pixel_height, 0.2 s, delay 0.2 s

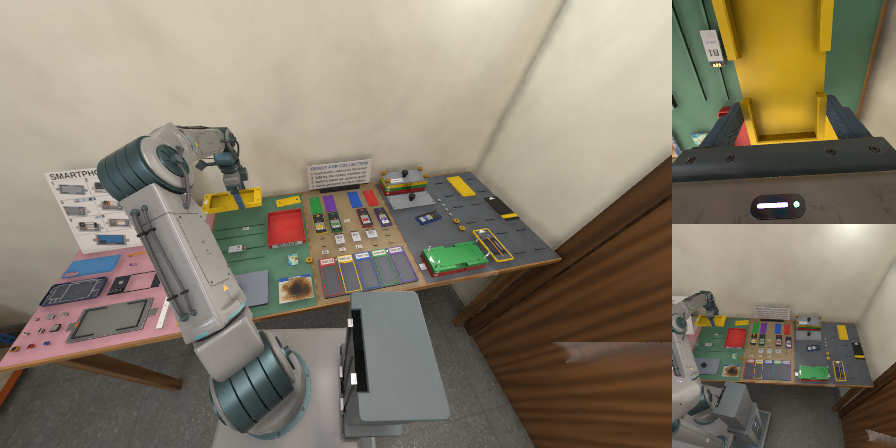R -352 548 643, -1 100 1, -24 -1 97, 91. Base. Head -91 47. Camera 705, 0 74 68, 100 0 0

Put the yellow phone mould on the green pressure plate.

R252215157499500500492 B500500500 E501500
